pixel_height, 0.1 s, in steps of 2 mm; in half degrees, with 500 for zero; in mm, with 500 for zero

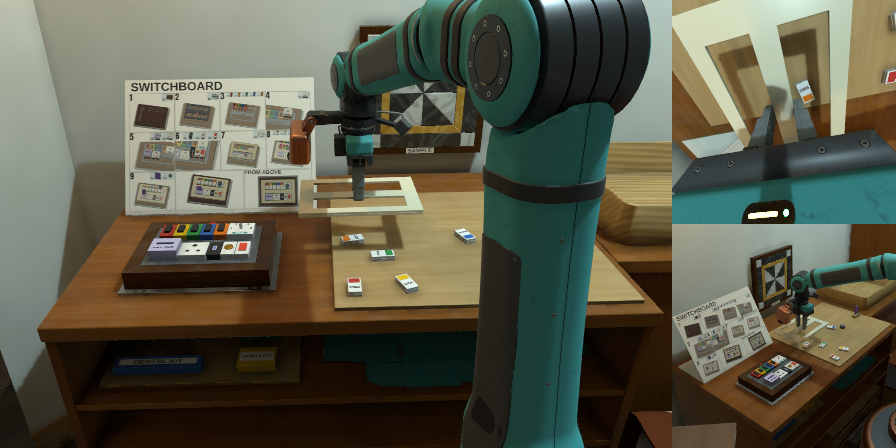R 39 437 996, 1 100 0, 3 0 -100, 27. Camera 1318, 0 46 89, 100 1 0

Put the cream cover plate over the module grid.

R323195441500500501473
